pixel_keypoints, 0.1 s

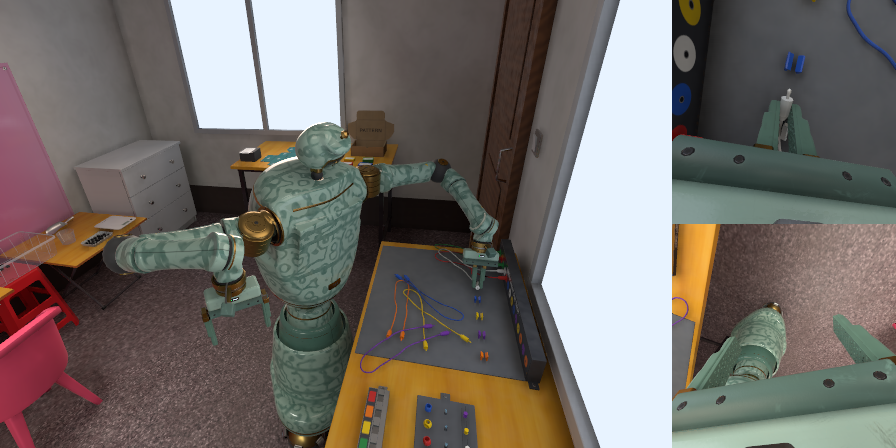R -215 239 835, 5 87 49, -91 24 -34, 110. L 495 211 1288, -5 99 15, -97 -8 24, 12. Base. Camera 860, -5 -87 -48

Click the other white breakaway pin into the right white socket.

R395593500 L643541503636590502642591504 B500500500
